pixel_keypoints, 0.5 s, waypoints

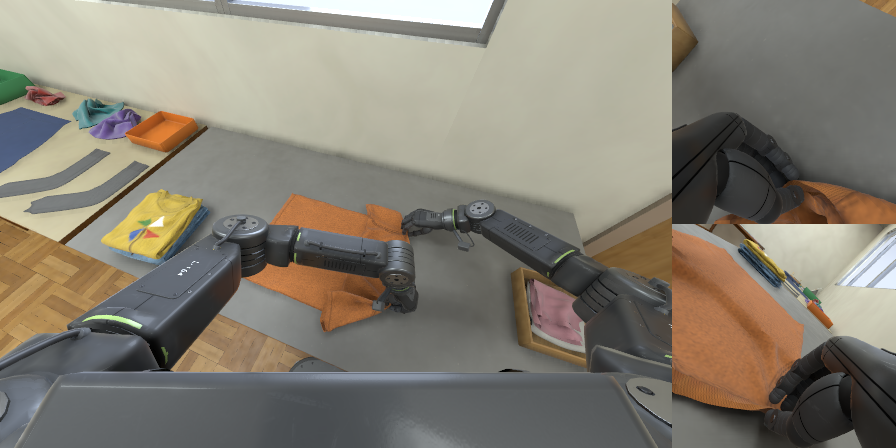R 229 28 711, -33 45 83, -89 -44 -11, 5, tips 13 32 104, 18 50 105, 3 50 105, -11 50 102, -24 51 92. L 140 208 581, -32 44 84, -88 -47 -9, 5, tips 13 -32 104, 18 -49 105, 3 -50 105, -11 -48 102, -24 -50 92. Base. Head 0 54. Camera 1401, 0 -58 -82

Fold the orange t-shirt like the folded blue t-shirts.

R589479498581516492566510504t500486501i500511500m500510500r500511500l501512500 L572599499547615505565625490t499514501i500489501m500489501r500488500l500487500 B500500500
